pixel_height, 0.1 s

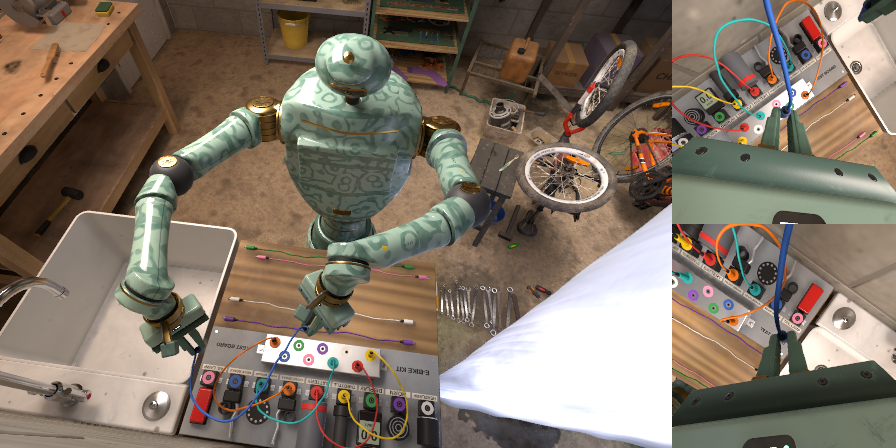R -281 780 195, 17 96 -22, -78 -1 -63, 11. L -33 725 223, -34 91 -24, -57 0 82, 11. Base. Camera 997, 2 83 55, 100 -3 0

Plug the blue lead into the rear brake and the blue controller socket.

R205354210489491490489 L290327251493510511489 B500500500
